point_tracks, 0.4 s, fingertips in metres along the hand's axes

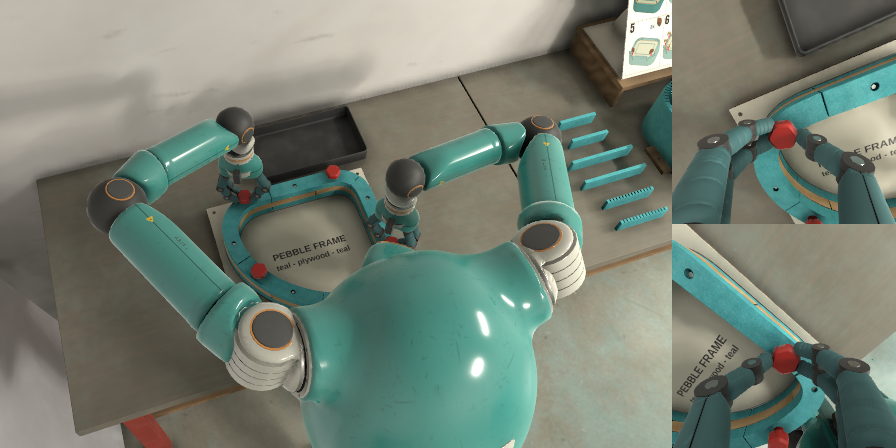R 116 36 1411, -4 51 86, 90 40 -19, 22, tips 0 -20 145, 12 18 146, -12 20 146. L -199 -64 1457, -4 51 86, 99 11 -2, 22, tips 0 20 145, 12 -18 146, -12 -19 146. Base. Camera 1325, 4 -51 -86
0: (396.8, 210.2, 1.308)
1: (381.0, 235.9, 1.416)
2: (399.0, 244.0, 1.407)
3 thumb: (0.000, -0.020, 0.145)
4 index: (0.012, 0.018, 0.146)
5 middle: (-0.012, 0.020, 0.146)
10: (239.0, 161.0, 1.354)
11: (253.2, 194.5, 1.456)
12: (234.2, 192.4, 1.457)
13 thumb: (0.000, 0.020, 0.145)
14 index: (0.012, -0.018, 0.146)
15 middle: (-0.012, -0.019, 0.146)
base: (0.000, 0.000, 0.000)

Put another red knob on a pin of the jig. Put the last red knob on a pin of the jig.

0: (397.5, 210.0, 1.307)
1: (389.6, 234.4, 1.417)
2: (392.3, 245.4, 1.403)
3 thumb: (0.000, 0.002, 0.136)
4 index: (0.012, 0.002, 0.141)
5 middle: (-0.012, 0.005, 0.141)
10: (238.7, 160.7, 1.352)
11: (246.2, 197.9, 1.449)
12: (240.6, 188.8, 1.461)
13 thumb: (0.000, 0.000, 0.136)
14 index: (0.012, -0.004, 0.140)
15 middle: (-0.012, -0.001, 0.139)
